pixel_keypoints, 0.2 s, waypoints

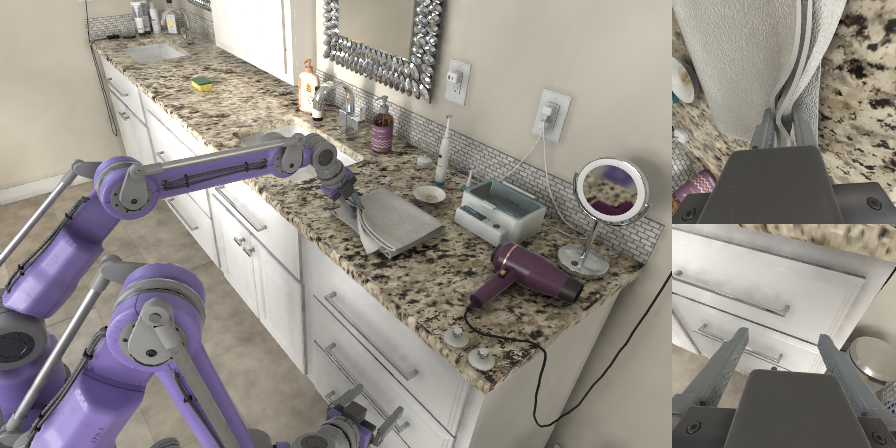R 83 350 935, 50 -9 86, 83 33 -45, 80. L 54 -36 1260, 40 55 74, -71 69 -12, 19. Camera 1618, 1 -82 -58

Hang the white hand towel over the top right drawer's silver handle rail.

R513803500519744500563781500 L500439500515486501522475500
